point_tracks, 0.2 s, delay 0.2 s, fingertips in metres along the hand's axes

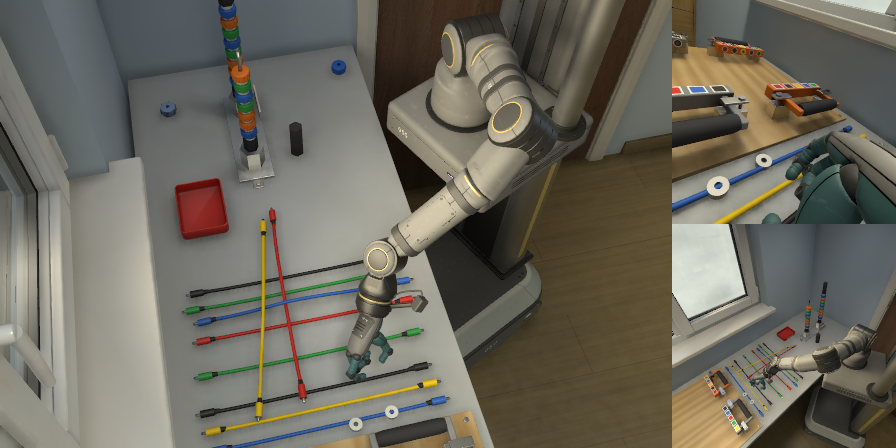R 68 265 1375, 29 78 56, -75 55 -37, 22, tips 13 15 90, 14 63 91, 5 37 62. Base. Camera 1344, 0 -57 -82
0: (354.6, 322.9, 1.308)
1: (381.3, 362.7, 1.383)
2: (364.2, 377.1, 1.367)
3 thumb: (0.013, 0.015, 0.090)
4 index: (0.014, 0.063, 0.091)
5 middle: (0.005, 0.037, 0.062)
base: (0.000, 0.000, 0.000)

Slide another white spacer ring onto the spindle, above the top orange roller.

0: (366.6, 348.9, 1.313)
1: (392.7, 386.5, 1.388)
2: (376.5, 401.4, 1.372)
4 index: (0.014, 0.064, 0.091)
